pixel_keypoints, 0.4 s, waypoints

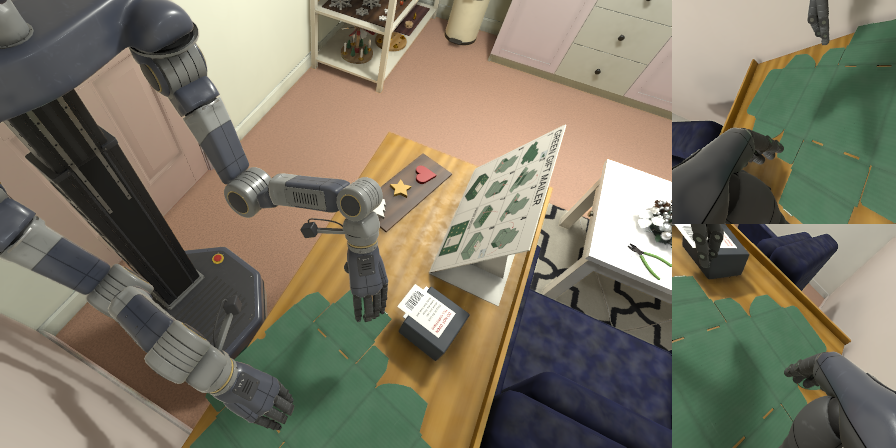R -145 318 731, -13 50 86, 93 37 -8, 96, tips 15 -12 123, 21 106 124, 4 106 125, -13 107 122, -28 104 102. L 42 148 846, -5 45 89, -21 -88 43, 96, tips 15 12 123, 21 -106 124, 4 -106 125, -13 -107 122, -28 -104 102. Base. Camera 933, 3 -54 -84

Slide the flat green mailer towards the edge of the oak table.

R421731501396727501451763501 L524569501512561501524636501 B510483496
